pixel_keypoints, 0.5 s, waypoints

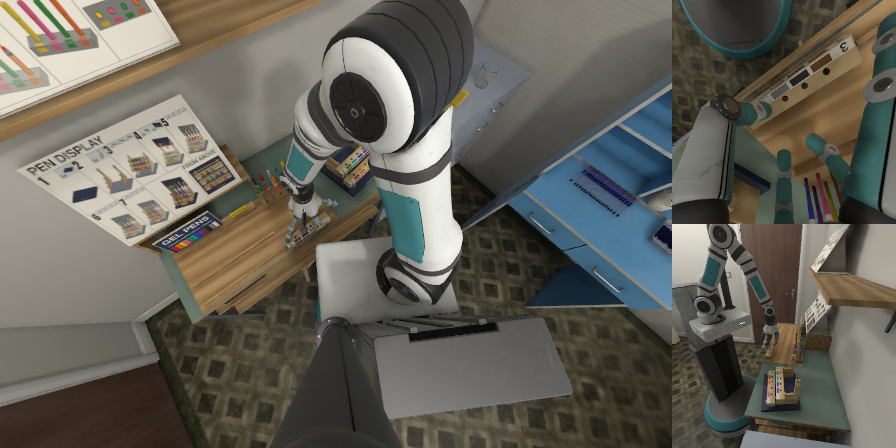R -98 -31 809, 1 35 94, -62 -73 28, 53, tips 0 -35 147, 112 -37 129, 20 28 147, -20 28 147, -110 -35 132. Base. Camera 1706, 0 -36 -93

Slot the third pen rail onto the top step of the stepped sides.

R465480539474510535464491531t500499500i500500500m500500499r500500500l496499496 B500500500
